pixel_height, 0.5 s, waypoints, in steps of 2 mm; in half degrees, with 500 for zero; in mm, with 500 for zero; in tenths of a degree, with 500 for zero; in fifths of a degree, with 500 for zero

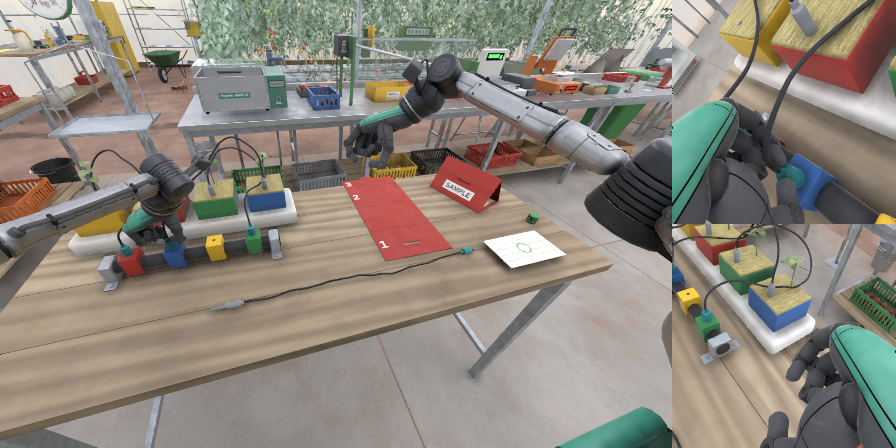R 63 255 505, -26 91 -34, -76 3 65, 17, tips 17 25 106, 17 70 107, 6 43 74, -10 40 66, -22 39 60. L -372 412 421, 1 100 3, 97 0 -23, 4, tips 17 -32 106, 19 -59 106, 7 -44 69, -10 -41 60, -22 -40 54. Base. Head -16 35. Camera 1350, 1 64 77, 100 -2 0

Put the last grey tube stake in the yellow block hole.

R390181530517510475501t500499501i500499500m499500500r500500499l500500500 L163237479500500500511t500506500i499491501m499500505r500501505l501501505 B500500500
